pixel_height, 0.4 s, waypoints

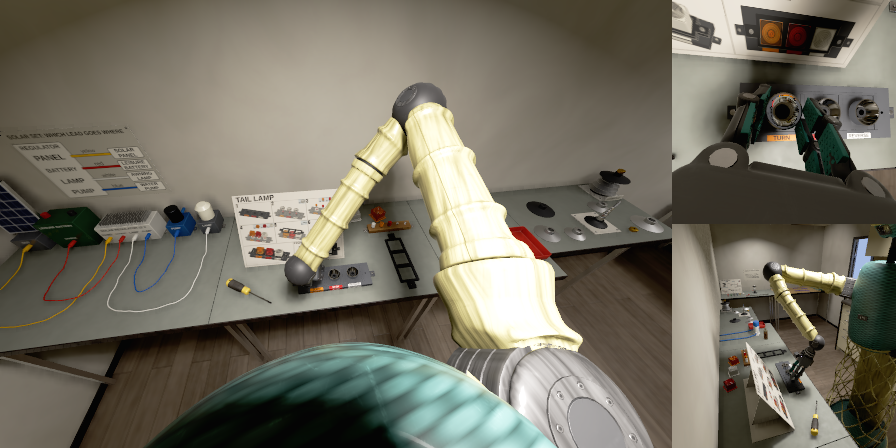R -85 727 452, 5 86 50, 99 1 -12, 44. Base. Head -22 46. Camera 807, 0 72 69, 100 0 0

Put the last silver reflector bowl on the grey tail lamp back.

R313274061500500499498 B500500500 E500500
